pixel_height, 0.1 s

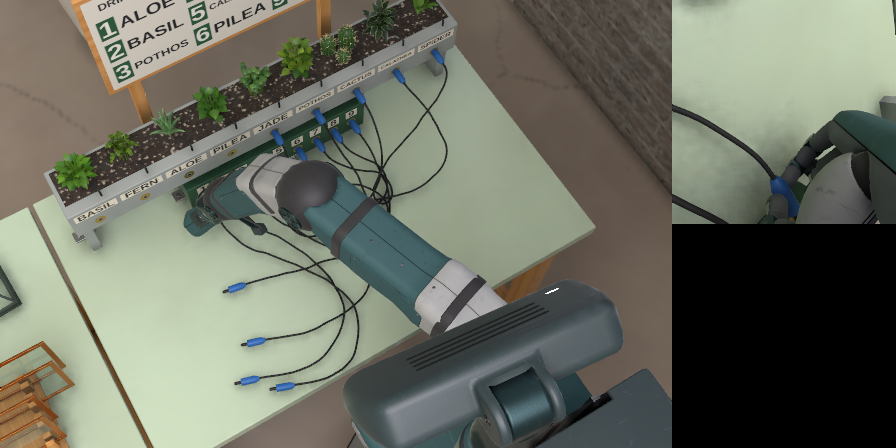R -250 1655 793, 16 74 65, -80 49 -36, 3, tips 19 34 107, 18 57 107, 7 45 63. Base. Camera 1684, -1 91 42, 100 1 0

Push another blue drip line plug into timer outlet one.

R214206029499507504497t500506498i501493495m500500499 B500500500
